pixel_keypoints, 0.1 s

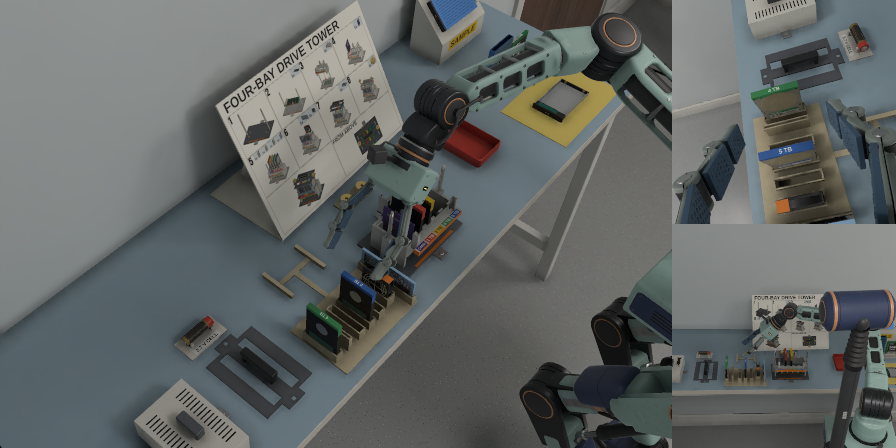R 33 50 1320, -48 86 18, -77 -51 39, 86. Base. Camera 1212, 4 -64 -76

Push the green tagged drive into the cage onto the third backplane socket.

R538480478527602478478549479 B500500500
